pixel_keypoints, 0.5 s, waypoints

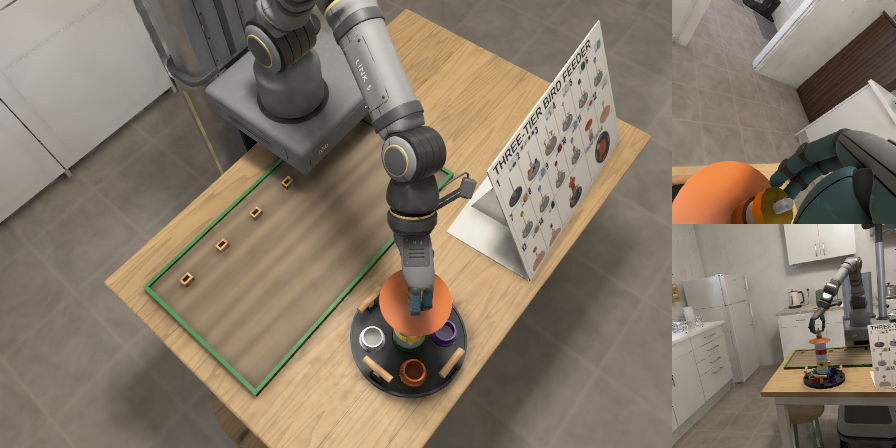R 120 95 775, 6 47 88, -2 88 -47, 35, tips 12 15 104, 20 63 105, 5 62 105. Base. Camera 1001, -7 -47 -88

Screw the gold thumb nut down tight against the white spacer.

R587544499579575496581615504t501508500i500492500m500492500 B500500500
